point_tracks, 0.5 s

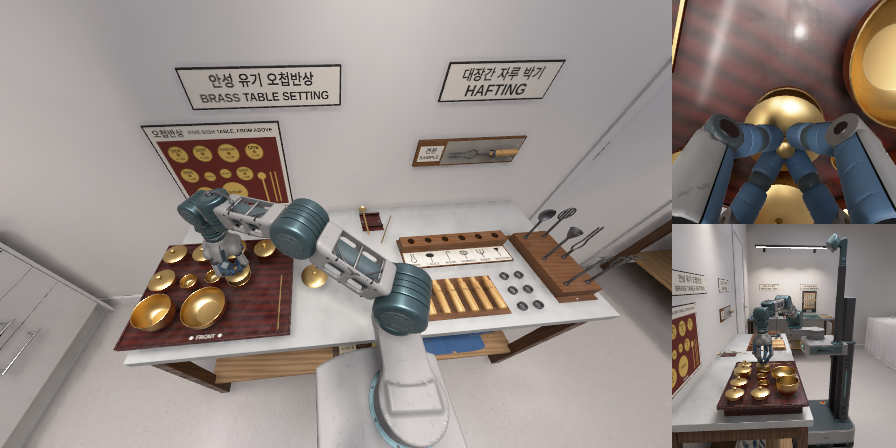R -335 142 744, 1 69 72, -96 -19 20, 10, tips 0 -14 157, 16 0 157, 0 15 157, -13 0 157. Base. Camera 781, 0 -69 -72
0: (220.4, 243.1, 0.657)
1: (237.9, 266.8, 0.741)
2: (230.1, 264.7, 0.747)
3: (0.000, -0.014, 0.157)
4: (0.016, 0.000, 0.157)
5: (0.000, 0.015, 0.157)
6: (-0.013, 0.000, 0.157)
base: (0.000, 0.000, 0.000)

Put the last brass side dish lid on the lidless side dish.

0: (221.0, 246.5, 0.663)
1: (237.0, 269.1, 0.749)
2: (231.8, 267.7, 0.752)
3: (0.000, 0.000, 0.149)
4: (-0.007, 0.000, 0.144)
5: (0.001, -0.006, 0.144)
6: (0.008, 0.000, 0.145)
